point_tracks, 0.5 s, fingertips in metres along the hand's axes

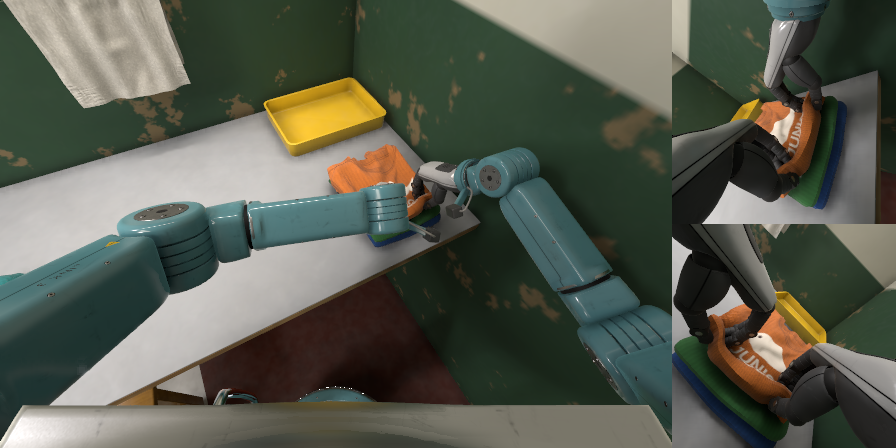R 200 -54 676, -2 52 86, -49 -75 44, 9, tips 16 35 124, 21 59 125, 4 61 124. L 97 -8 645, -2 51 86, -17 84 -51, 9, tips 16 -36 123, 21 -60 124, 4 -61 124. Base. Head 0 56. Camera 594, 0 -56 -83
0: (439.7, 163.4, 0.573)
1: (426.5, 204.1, 0.669)
2: (418.6, 194.9, 0.682)
3 thumb: (0.016, 0.035, 0.124)
4 index: (0.021, 0.059, 0.125)
5 middle: (0.004, 0.061, 0.124)
10: (389.3, 185.1, 0.542)
11: (378.7, 224.9, 0.638)
12: (379.9, 213.9, 0.653)
13 thumb: (0.016, -0.036, 0.123)
14 index: (0.021, -0.060, 0.124)
15 middle: (0.004, -0.061, 0.124)
base: (0.000, 0.000, 0.000)
head: (-0.001, 0.978)

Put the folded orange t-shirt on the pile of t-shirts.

0: (439.5, 163.8, 0.575)
1: (431.1, 209.9, 0.663)
2: (414.0, 190.0, 0.692)
3 thumb: (0.015, 0.020, 0.125)
4 index: (0.021, 0.079, 0.125)
5 middle: (0.004, 0.078, 0.125)
10: (389.2, 185.8, 0.543)
11: (377.9, 232.2, 0.630)
12: (380.5, 208.3, 0.662)
13 thumb: (0.015, -0.020, 0.124)
14 index: (0.021, -0.077, 0.125)
15 middle: (0.004, -0.078, 0.125)
